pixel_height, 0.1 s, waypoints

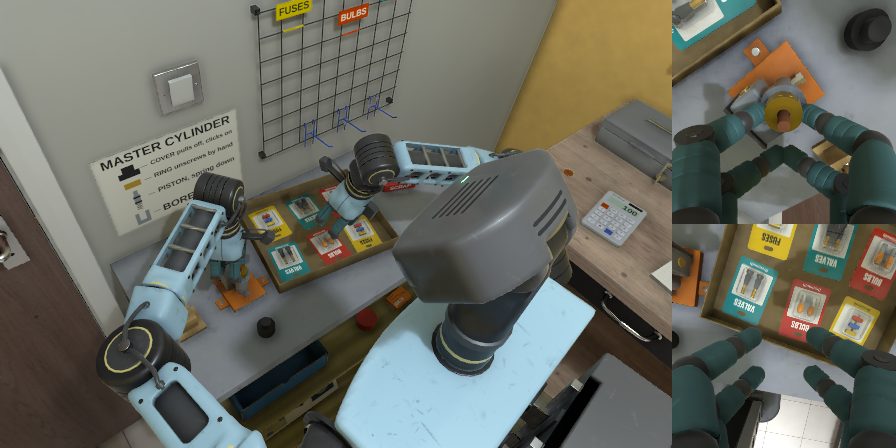R 62 774 658, -22 96 19, 65 0 76, 34, tips 18 -25 131, 19 25 131, -19 25 131, -19 -25 131. L -147 846 577, 0 100 0, -3 0 -100, 22, tips 18 18 130, 19 -19 131, -19 -5 126, -19 5 126. Base. Camera 933, 6 76 64, 100 -8 0

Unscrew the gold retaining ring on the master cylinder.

R336220158500499500499t500499500i500500500m500500500r500500500 L230273088500432500486t501470485i500544471m500527481r500473481 B500500500
